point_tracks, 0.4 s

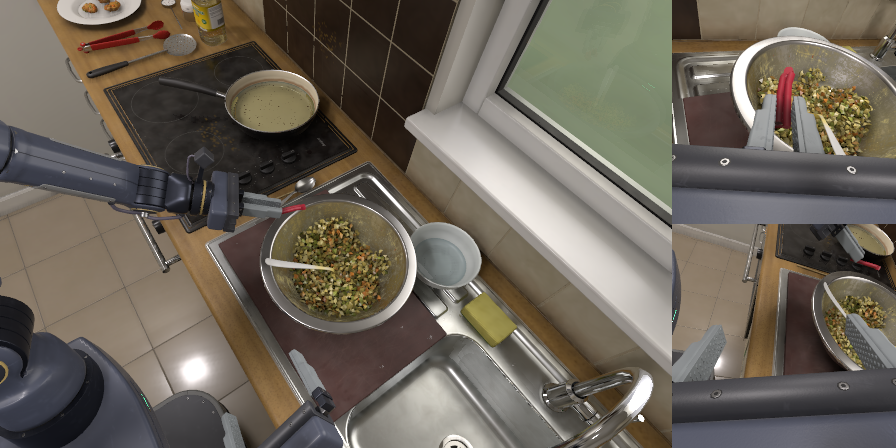R -94 222 518, -45 -42 79, 73 -68 6, 110. L -119 -31 757, 91 13 38, 17 74 -65, 14. Camera 798, 7 -54 -84
0: (297.3, 474.8, 0.423)
1: (227.0, 425.4, 0.514)
2: (299.9, 356.5, 0.521)
10: (209.3, 197.7, 0.711)
11: (274.2, 213.4, 0.746)
12: (273.1, 201.0, 0.768)

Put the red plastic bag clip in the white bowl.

0: (351.0, 476.2, 0.429)
1: (285.0, 423.8, 0.532)
2: (341.7, 359.1, 0.522)
10: (227.9, 211.2, 0.675)
11: (291.9, 240.0, 0.689)
12: (294.8, 228.4, 0.709)
